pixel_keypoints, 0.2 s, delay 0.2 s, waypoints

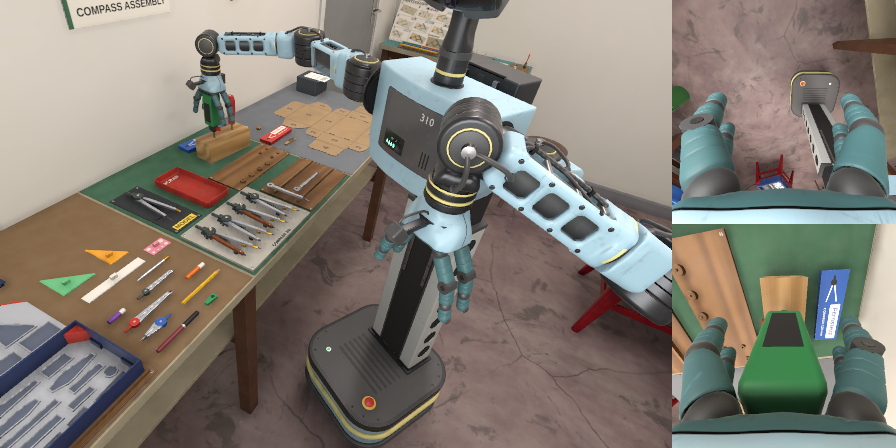R -407 -366 1319, -12 78 61, -82 -43 38, 112, tips 19 -66 131, 19 66 132, -19 66 131, -19 -65 131. L 120 75 568, -12 78 62, -57 -56 60, 112, tips 19 66 131, 19 -66 131, -19 -66 131, -19 66 131. Base. Camera 731, 11 -77 -62

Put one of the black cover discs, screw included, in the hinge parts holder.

R374269489388332494366317485t500520500i500481500m500481500r500519500 L604477501552536501616624499i500500500 B500500501
